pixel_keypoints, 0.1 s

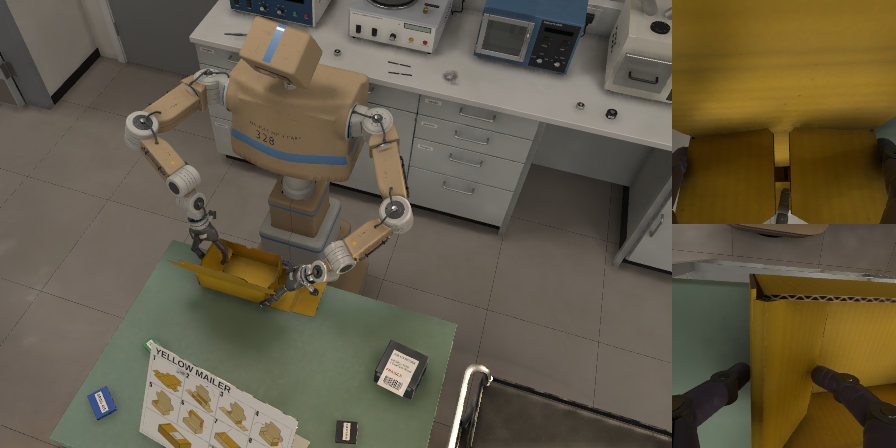R -386 114 1917, 16 77 62, 94 7 -34, 48, tips 0 -34 146, 0 30 146. L -201 186 1906, -73 21 66, -31 75 -58, 126, tips 0 78 143, 0 -79 142. Base. Camera 2506, 1 -61 -79

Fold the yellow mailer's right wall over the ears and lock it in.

R367510500370551500385554502t500500499i500495500 L461578501427613503443561499t500476507i500541508
